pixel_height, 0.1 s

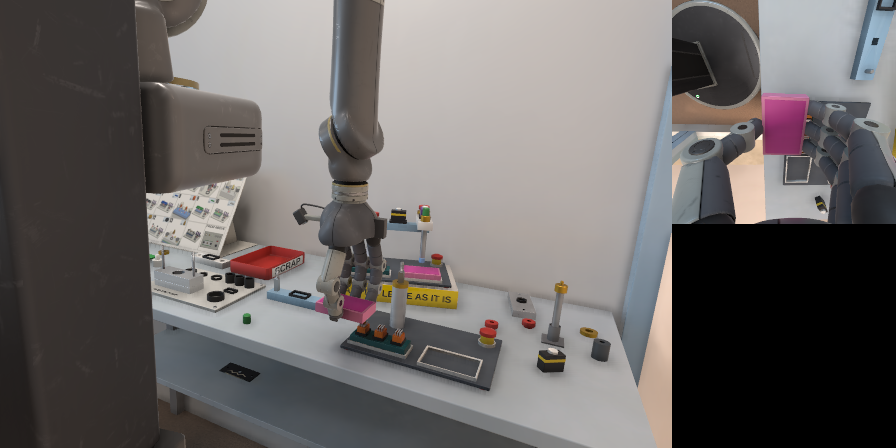R 29 281 681, 2 100 4, 46 -4 89, 52, tips 0 -39 175, 30 37 177, 0 37 177, -30 37 178. Base. Camera 385, 1 21 98, 100 -4 0

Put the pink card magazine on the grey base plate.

R379303104500500500485t500520495i500489498m500489498r500490498 B500500500
